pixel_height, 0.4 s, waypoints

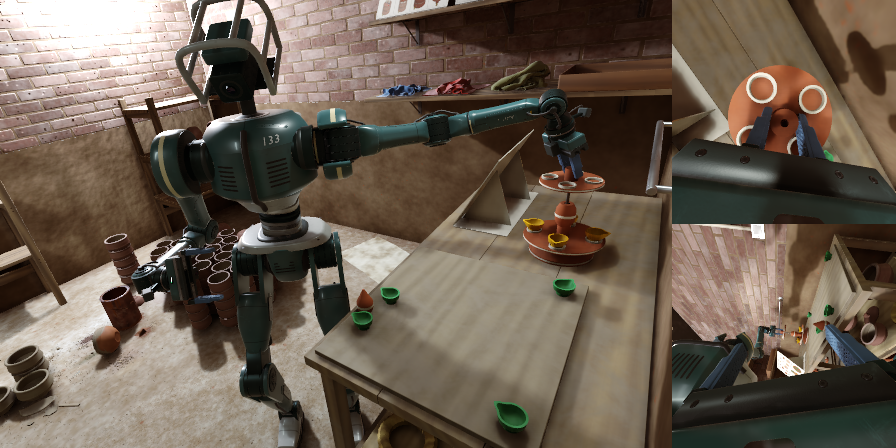R -372 472 786, 97 -11 -21, 3 94 -35, 110. L 612 394 993, 39 92 4, 11 0 -99, 34. Base. Camera 655, -6 43 90, 99 13 0

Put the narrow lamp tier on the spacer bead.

R212273184 L570181230500500500487 B500500500
